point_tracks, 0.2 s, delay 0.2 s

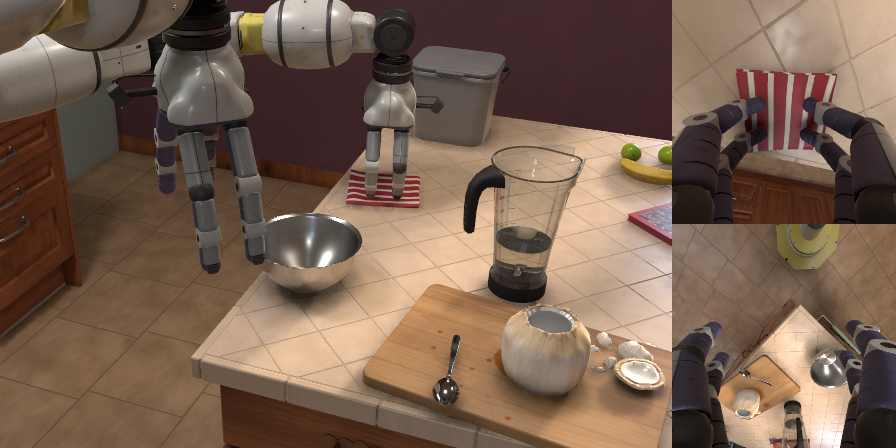R -176 -18 1116, -2 88 48, -40 -45 80, 202, tips 29 -117 235, 29 116 235, -29 116 235, -29 -116 235. L 110 -100 1830, -3 88 48, -7 48 -88, 60, tips 29 43 235, 29 -43 234, -29 -43 235, -29 42 234. Camera 816, 2 -88 -48
0: (201.8, 128.6, 1.059)
1: (230.7, 248.3, 1.028)
2: (186.4, 177.5, 1.205)
3: (0.029, -0.117, 0.235)
4: (0.029, 0.116, 0.235)
5: (-0.029, 0.116, 0.235)
6: (-0.029, -0.116, 0.235)
10: (387.1, 129.0, 1.772)
11: (383.3, 186.5, 1.795)
12: (384.1, 171.2, 1.865)
13: (0.029, 0.043, 0.235)
14: (0.029, -0.043, 0.234)
15: (-0.029, -0.043, 0.235)
16: (-0.029, 0.042, 0.234)

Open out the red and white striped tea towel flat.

0: (201.9, 128.6, 1.059)
1: (230.7, 248.4, 1.028)
2: (186.3, 177.5, 1.205)
10: (390.3, 122.8, 1.807)
11: (386.8, 179.4, 1.829)
12: (387.4, 164.2, 1.901)
13: (0.029, 0.042, 0.234)
14: (0.029, -0.044, 0.235)
